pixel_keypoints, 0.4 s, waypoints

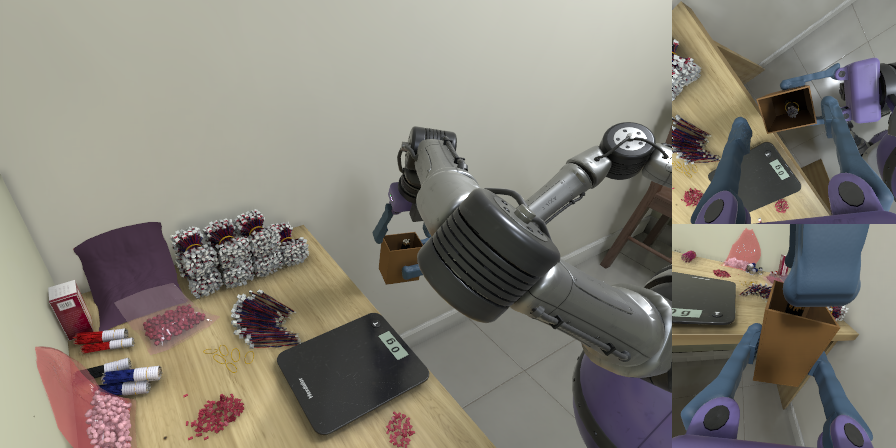R 143 77 902, -97 23 -5, -17 -58 80, 51. L 132 15 848, -8 62 78, 98 -11 18, 87. Camera 649, 2 -81 -59

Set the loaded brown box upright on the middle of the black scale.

R622534500573569503562539497 L575429534594503505540512504
